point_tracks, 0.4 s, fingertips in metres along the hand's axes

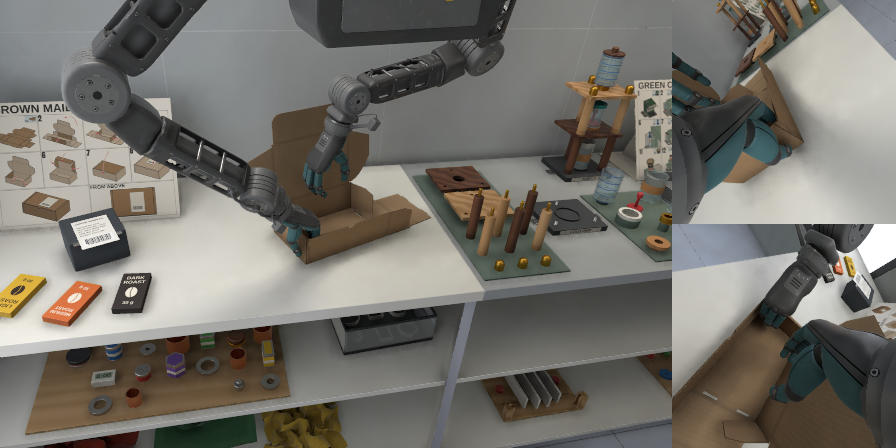R -7 -95 1289, 19 61 77, -78 57 -25, 50, tips 15 14 124, 21 79 125, 4 79 125, -12 80 122. L -81 62 1241, -11 77 63, -83 28 -49, 4, tips 16 -41 123, 20 -60 124, 4 -61 123, -12 -62 120. Base. Camera 762, 5 -83 -55
0: (321.5, 147.2, 1.197)
1: (343.5, 175.4, 1.298)
2: (320.7, 191.3, 1.280)
3 thumb: (0.015, 0.014, 0.124)
4 index: (0.021, 0.079, 0.125)
5 middle: (0.004, 0.079, 0.125)
6 ring: (-0.012, 0.080, 0.122)
10: (303.8, 209.0, 1.166)
11: (295.5, 251.5, 1.235)
12: (304.4, 248.4, 1.247)
13 thumb: (0.016, -0.041, 0.123)
14 index: (0.020, -0.060, 0.124)
15 middle: (0.004, -0.061, 0.123)
16 ring: (-0.012, -0.062, 0.120)
base: (0.000, 0.000, 0.000)

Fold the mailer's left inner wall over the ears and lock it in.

0: (283.7, 154.0, 1.171)
1: (311.3, 180.3, 1.272)
2: (289.1, 198.9, 1.254)
10: (302.2, 209.3, 1.166)
11: (294.8, 251.5, 1.237)
12: (302.3, 248.8, 1.247)
13 thumb: (0.015, -0.062, 0.113)
14 index: (0.020, -0.048, 0.120)
15 middle: (0.004, -0.053, 0.120)
16 ring: (-0.012, -0.061, 0.120)
